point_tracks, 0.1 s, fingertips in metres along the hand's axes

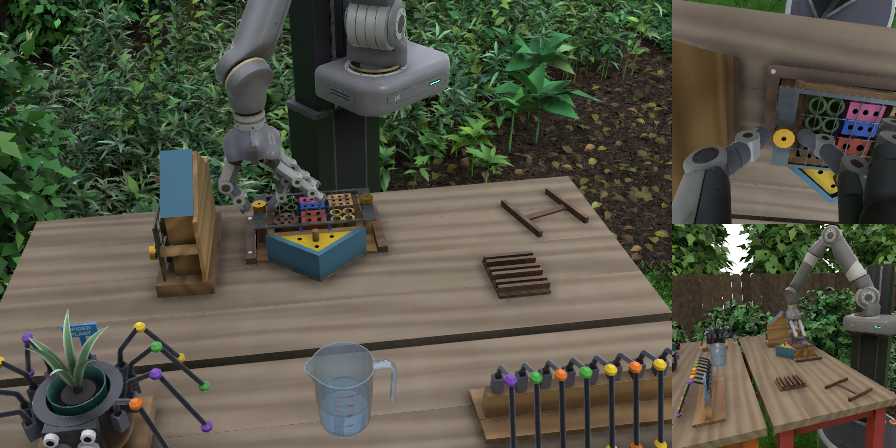R -158 -47 1437, 3 83 56, 99 -12 11, 34, tips 0 -29 176, 30 120 161, 0 28 178, -30 125 157. Base. Camera 863, -4 -83 -56
0: (252.0, 148.4, 1.370)
1: (244.6, 201.7, 1.434)
2: (270.9, 198.7, 1.440)
3 thumb: (0.000, -0.029, 0.176)
4 index: (0.030, 0.120, 0.161)
5 middle: (0.000, 0.028, 0.178)
6 ring: (-0.030, 0.125, 0.157)
base: (0.000, 0.000, 0.000)

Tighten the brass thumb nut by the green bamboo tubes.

0: (252.5, 148.3, 1.369)
1: (245.7, 203.7, 1.427)
2: (270.4, 196.7, 1.446)
3 thumb: (0.000, -0.029, 0.175)
4 index: (0.030, 0.126, 0.156)
5 middle: (0.000, 0.029, 0.178)
6 ring: (-0.030, 0.124, 0.157)
